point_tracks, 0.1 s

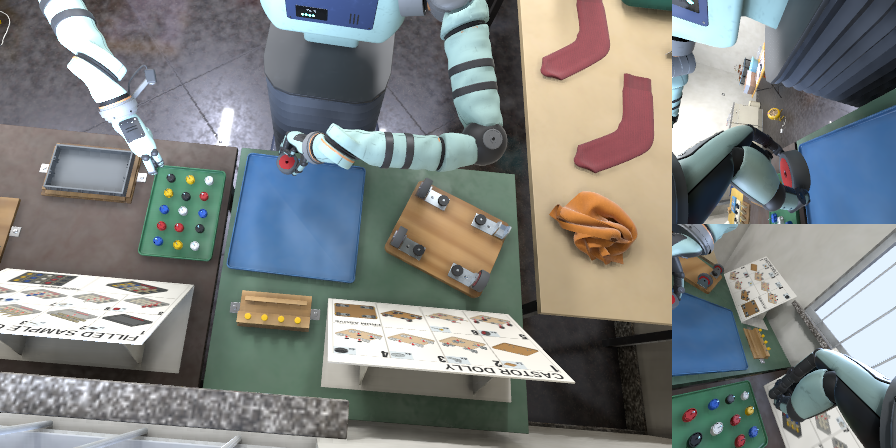R -355 -118 921, 1 46 89, 47 78 -41, 0, tips 9 36 102, 19 38 104, 2 42 106. L -108 -142 1053, -42 51 75, 54 81 -24, 29, tips 13 -11 105, 13 -67 105, 5 -38 52. Base. Camera 1065, 6 -32 -94
0: (132.9, 124.5, 0.815)
1: (155.1, 160.3, 0.925)
2: (158.3, 167.5, 0.917)
3: (0.009, 0.036, 0.102)
4: (0.019, 0.038, 0.104)
5: (0.002, 0.042, 0.106)
10: (307.3, 125.6, 0.963)
11: (293.0, 169.0, 1.047)
12: (281.9, 152.3, 1.059)
13: (0.013, -0.011, 0.105)
14: (0.013, -0.067, 0.105)
15: (0.005, -0.038, 0.052)
base: (0.000, 0.000, 0.000)

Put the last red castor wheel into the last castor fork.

0: (133.0, 124.6, 0.815)
1: (155.1, 160.3, 0.925)
2: (158.2, 167.6, 0.917)
3: (0.009, 0.037, 0.102)
4: (0.018, 0.037, 0.104)
5: (0.003, 0.041, 0.105)
10: (323.0, 128.9, 0.946)
11: (314.6, 169.7, 1.041)
12: (304.1, 159.7, 1.047)
13: (0.014, -0.022, 0.103)
14: (0.014, -0.056, 0.104)
